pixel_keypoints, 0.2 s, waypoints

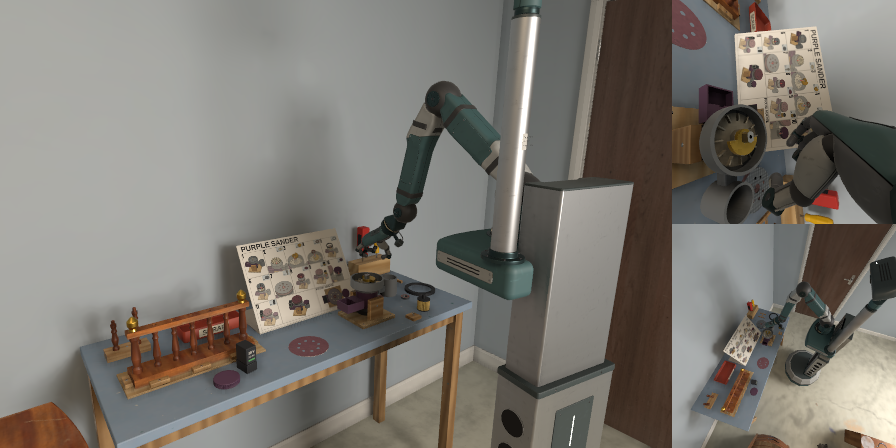R 136 121 1529, 14 77 62, -95 -7 30, 29, tips 16 16 108, 16 77 107, 6 43 74. Base. Camera 684, 0 -97 -23

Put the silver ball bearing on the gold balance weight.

R543512533552553526543550527t500501500i500499500m500500500
